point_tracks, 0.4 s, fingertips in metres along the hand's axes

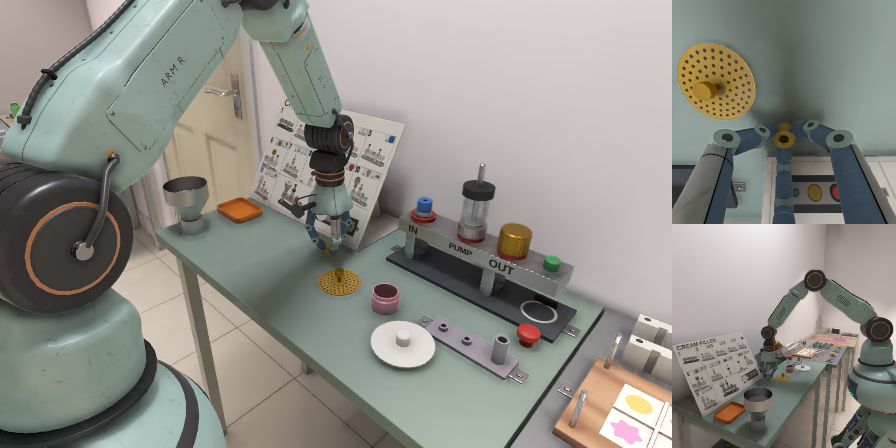R -12 45 934, 0 88 48, -26 -46 85, 18, tips 0 -16 146, 15 9 146, -15 9 146. Base. Camera 519, 0 -88 -48
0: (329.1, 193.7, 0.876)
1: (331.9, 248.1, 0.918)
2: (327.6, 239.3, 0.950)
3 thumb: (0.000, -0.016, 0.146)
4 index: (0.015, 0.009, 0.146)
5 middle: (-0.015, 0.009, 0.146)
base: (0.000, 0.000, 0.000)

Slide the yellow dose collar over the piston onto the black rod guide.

0: (361.5, 164.5, 0.825)
1: (361.8, 221.9, 0.873)
2: (358.3, 216.7, 0.893)
3 thumb: (0.000, -0.008, 0.143)
4 index: (0.004, 0.003, 0.141)
5 middle: (-0.004, 0.002, 0.141)
